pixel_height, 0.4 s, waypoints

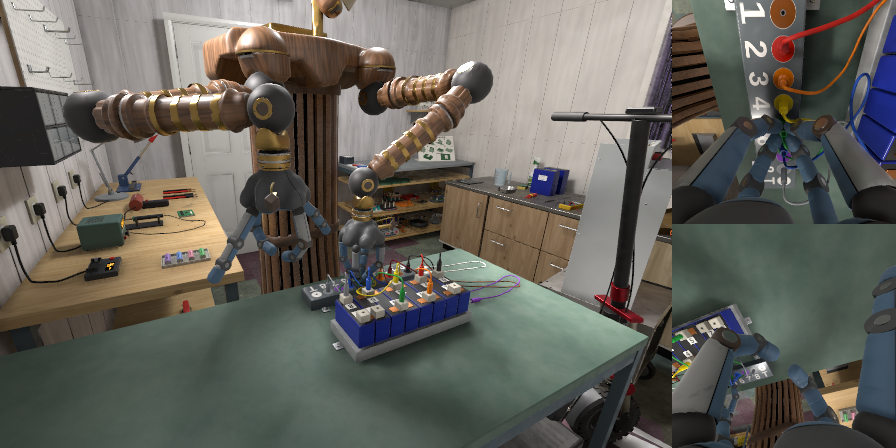R -112 280 602, 0 100 0, -79 0 62, 24, tips 0 -22 163, 145 0 159, 0 22 163, -146 0 157. L 76 466 875, 0 100 0, 95 0 -32, 7, tips 0 14 178, 15 -1 179, 1 -13 178, -12 1 178. Base. Camera 529, 0 33 94, 100 -1 0

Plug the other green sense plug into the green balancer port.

R279256248t500499500i502500498m500500500r500500500 L360268084500500500528t500514501i512501500m499486500r483498500 B500500500
